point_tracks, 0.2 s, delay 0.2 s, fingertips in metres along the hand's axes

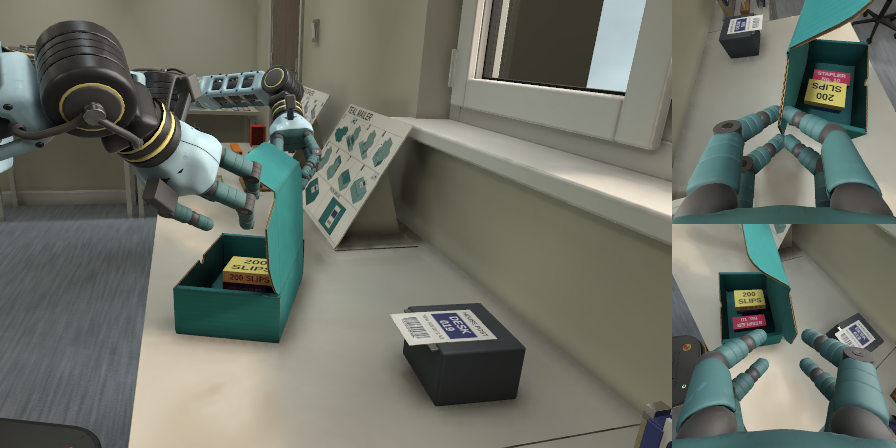R -123 -20 591, 32 42 85, 94 -3 -33, 35, tips 19 -26 131, 19 26 131, -19 26 131, -19 -26 131. L -68 -84 955, 18 87 -45, -98 13 -15, 0, tips 18 4 130, 19 -9 130, -19 -4 130, -19 6 130. Base. Camera 397, 6 -95 -31
0: (162.9, 148.7, 0.488)
1: (205.2, 206.6, 0.600)
2: (247.9, 204.6, 0.581)
3 thumb: (0.019, -0.026, 0.131)
4 index: (0.019, 0.026, 0.131)
5 middle: (-0.019, 0.026, 0.131)
6 ring: (-0.019, -0.026, 0.131)
10: (288.8, 125.4, 1.009)
11: (292.5, 177.7, 0.953)
12: (303.3, 176.5, 0.956)
13 thumb: (0.018, 0.004, 0.130)
14 index: (0.019, -0.009, 0.130)
15 middle: (-0.019, -0.004, 0.130)
16 ring: (-0.019, 0.006, 0.130)
base: (0.000, 0.000, 0.000)

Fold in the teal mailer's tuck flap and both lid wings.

0: (184.6, 166.5, 0.501)
1: (220.2, 222.3, 0.612)
2: (262.8, 223.7, 0.592)
5 middle: (-0.019, 0.027, 0.131)
6 ring: (-0.019, -0.027, 0.131)
10: (288.7, 125.3, 1.009)
11: (292.4, 177.5, 0.953)
12: (303.3, 176.3, 0.956)
13 thumb: (0.018, -0.017, 0.117)
14 index: (0.019, 0.024, 0.107)
15 middle: (-0.019, 0.029, 0.105)
16 ring: (-0.019, -0.026, 0.107)
